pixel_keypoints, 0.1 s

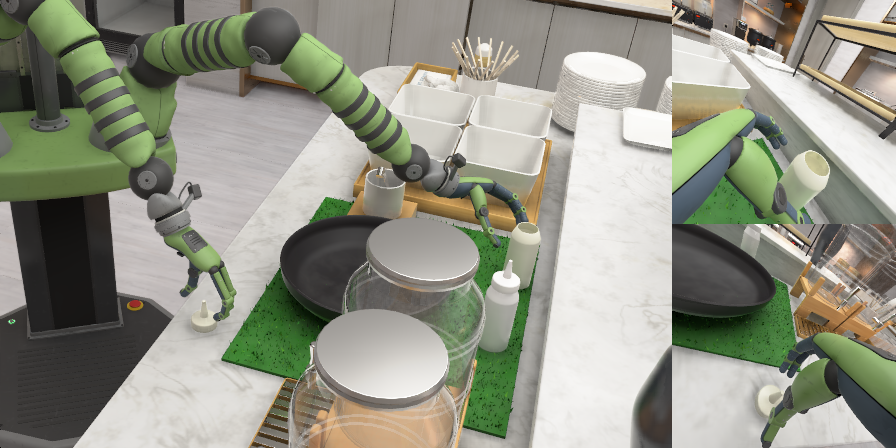R -248 143 1520, -8 84 54, 79 38 -48, 79, tips 15 -6 144, 23 88 144, 6 87 144. L 355 12 1683, 58 81 -6, -61 39 -69, 96, tips 15 15 143, 23 -96 144, 6 -97 144. Camera 1013, 7 -84 -54

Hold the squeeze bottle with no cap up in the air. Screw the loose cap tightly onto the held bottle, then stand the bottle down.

R366555512349618510385648512t500503500i500495500m500495500 L645469501666556503691524500t500497501i500506500m500505500
